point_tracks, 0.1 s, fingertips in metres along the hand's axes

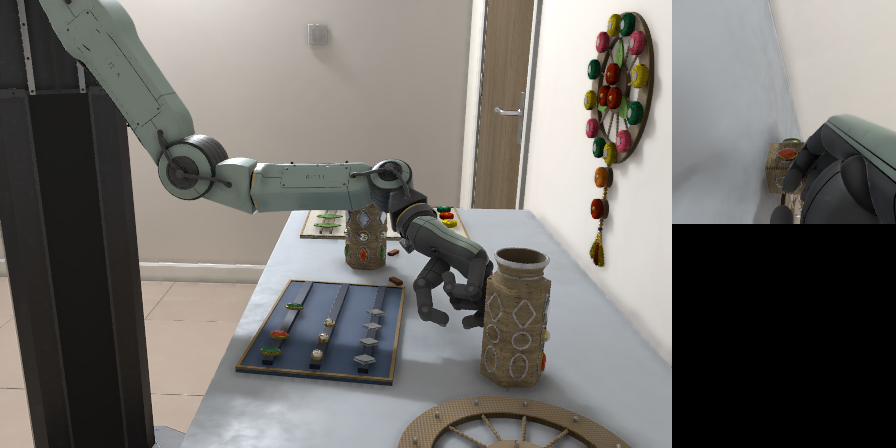R 167 146 888, -19 86 -46, 92 0 -38, 7, tips 22 38 129, 24 75 131, 8 52 89, -13 49 79. Camera 431, 1 -96 -29
0: (461.4, 251.2, 0.944)
1: (443.6, 325.6, 0.893)
2: (462.6, 326.8, 0.883)
3 thumb: (0.022, 0.038, 0.129)
4 index: (0.024, 0.075, 0.131)
5 middle: (0.008, 0.052, 0.089)
6 ring: (-0.013, 0.049, 0.079)

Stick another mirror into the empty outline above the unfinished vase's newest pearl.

0: (449.3, 245.0, 0.934)
1: (429.2, 322.4, 0.899)
2: (446.9, 323.9, 0.886)
4 index: (0.023, 0.075, 0.131)
